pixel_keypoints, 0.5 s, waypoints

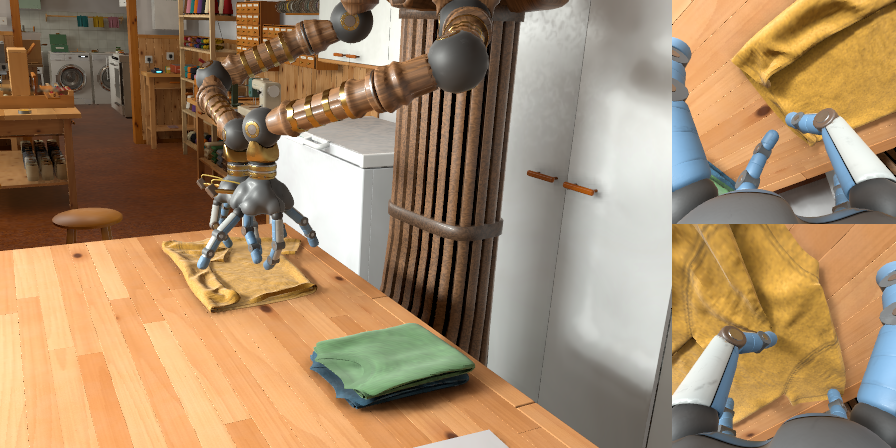R -258 43 1794, -4 96 28, 89 -10 45, 133, tips 0 -27 179, 140 0 161, 0 125 171, -140 0 161. L -160 74 1456, -4 96 28, -62 -24 75, 22, tips 0 17 179, 140 0 160, 0 -25 179, -138 0 161. Base. Camera 1440, 3 -96 -28

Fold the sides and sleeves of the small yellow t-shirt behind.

R409452505382520505434512503t500501500i500500500m500499500r500500500 L436447501431525500441532503t500499500i499500500m500500501r498500499 B500500500
